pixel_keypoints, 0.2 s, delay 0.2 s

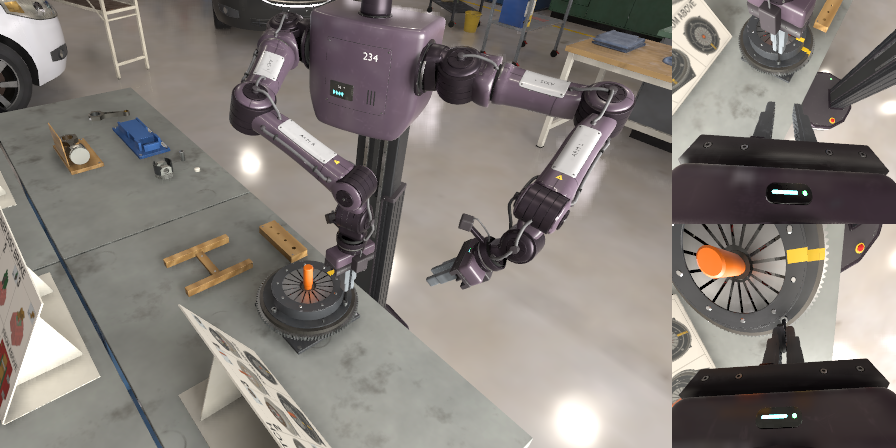R 27 145 1145, -6 79 61, 80 -33 51, 6. L 215 112 1025, -63 37 68, 46 -52 72, 24. Base. Camera 951, 5 -79 -61

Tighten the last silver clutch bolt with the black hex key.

R514532500510592499510584501 L644549500 B500500500
